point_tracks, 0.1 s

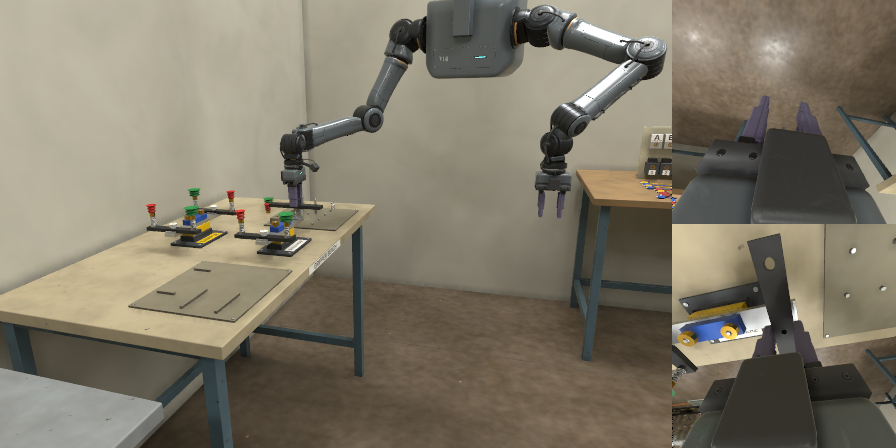R -144 -78 1800, 3 96 28, 33 -27 90, 29. L 645 -34 1513, 3 96 27, -96 -6 29, 41. Base. Camera 544, -3 -96 -28
0: (293.1, 168.1, 1.767)
1: (292.1, 202.9, 1.778)
2: (297.6, 199.7, 1.822)
10: (552.5, 172.5, 1.480)
11: (537.9, 211.4, 1.522)
12: (559.8, 212.4, 1.504)
base: (0.000, 0.000, 0.000)

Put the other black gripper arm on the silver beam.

0: (293.0, 169.3, 1.768)
1: (292.7, 203.6, 1.785)
2: (296.7, 201.2, 1.817)
10: (552.6, 172.6, 1.480)
11: (538.0, 211.4, 1.522)
12: (559.8, 212.4, 1.504)
